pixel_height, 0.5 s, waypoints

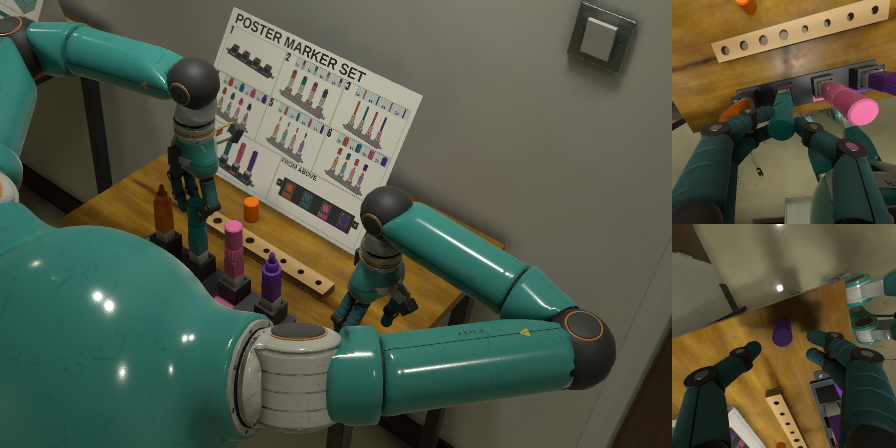R 120 997 861, -1 100 0, -80 0 -60, 50, tips 0 -34 146, 12 33 147, -12 33 146. L -156 915 1021, -3 100 2, 60 3 -80, 17, tips 0 17 145, 12 -18 146, -12 -17 146. Base. Camera 1069, 5 67 74, 100 -7 0

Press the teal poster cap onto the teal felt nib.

R369327072500500500499t500500500i500500500m500500500 L196212142500500500485t500476489i500521491m500521491 B500500500
